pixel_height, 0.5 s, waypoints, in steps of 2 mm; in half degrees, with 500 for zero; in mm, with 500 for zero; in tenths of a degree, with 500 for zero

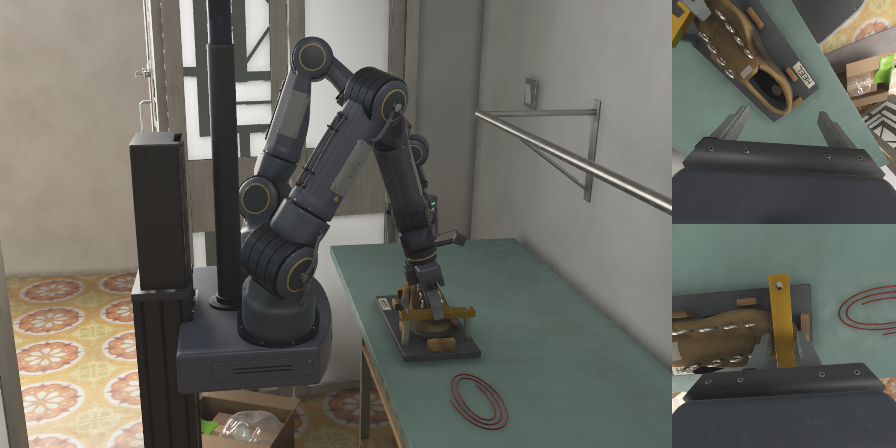R 217 658 1492, 27 96 2, 14 -2 -99, 37. L 182 573 1696, 0 100 0, -80 0 60, 100. Base. Camera 1535, 0 30 95, 100 0 0

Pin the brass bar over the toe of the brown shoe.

R434301447500500499497 L410241481500500500460
